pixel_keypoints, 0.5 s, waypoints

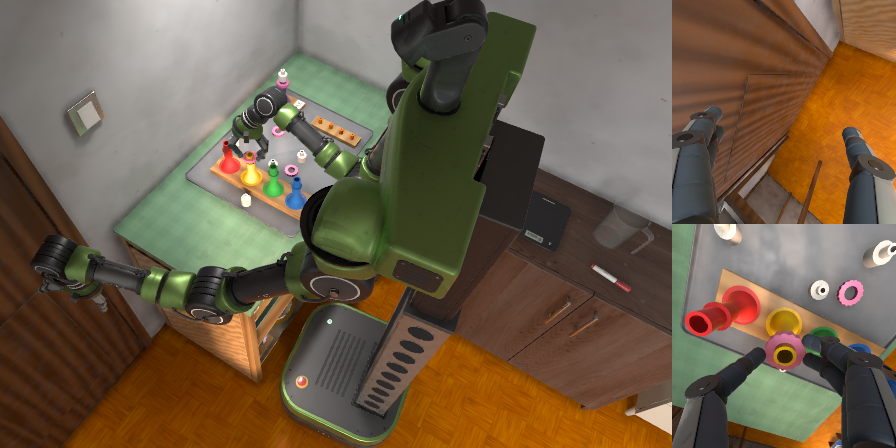R -272 -220 1520, -9 54 84, 100 3 9, 40, tips 0 -29 145, 12 28 146, -12 28 146. L -659 184 1215, -55 37 75, 81 44 38, 126, tips 0 75 145, 12 -74 147, -12 -74 147. Base. Camera 1325, 9 -54 -84

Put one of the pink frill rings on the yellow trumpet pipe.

R411359506407397506421398506t500504499i500497500m500497500 L247587500 B500500500
